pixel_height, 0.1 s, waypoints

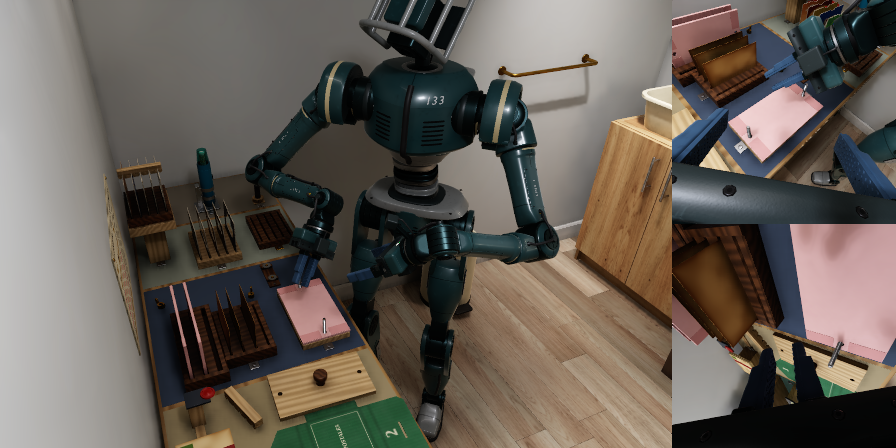R -93 852 1045, -33 71 -63, 74 60 30, 19. L 63 758 986, -73 57 38, 50 7 86, 110. Base. Camera 980, 0 55 84, 100 1 0

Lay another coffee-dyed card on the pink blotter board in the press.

R279279149513500469500 L365263223501499501500 B500500500
